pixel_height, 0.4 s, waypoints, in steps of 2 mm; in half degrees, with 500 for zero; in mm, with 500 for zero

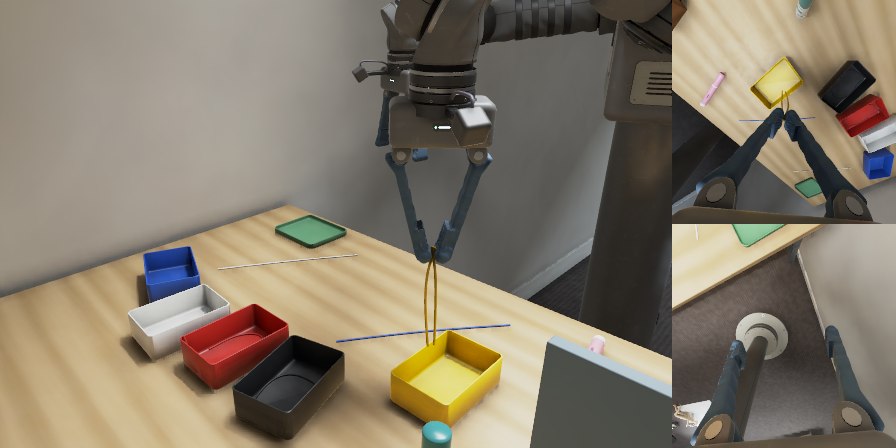R 130 290 1084, 0 100 0, -47 0 88, 124. L 101 253 522, 0 100 1, -100 0 8, 3. Camera 1233, -1 39 92, 100 2 0

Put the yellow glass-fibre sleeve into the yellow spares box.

R399147472500500500500 L445256491500506500502
